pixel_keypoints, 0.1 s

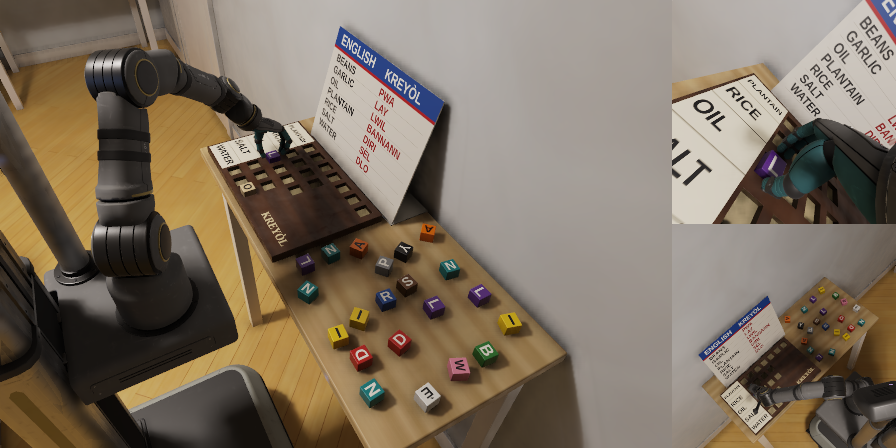R -162 -186 1215, -1 73 69, 89 -30 33, 37, tips 12 14 105, 18 63 105, 3 64 105. Base. Camera 755, 0 -72 -69

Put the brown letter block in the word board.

R437321477431388478449382477t500500500i500500500m500500500 B500500500
